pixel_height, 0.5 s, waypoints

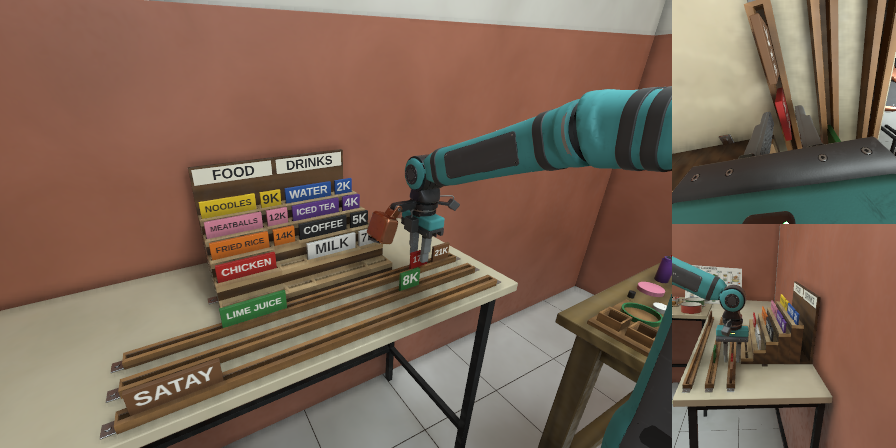R 212 429 771, 0 100 0, 45 0 -89, 32. Base. Camera 463, -1 40 92, 100 2 0

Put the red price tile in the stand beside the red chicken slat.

R418253035500500500468 B500500500
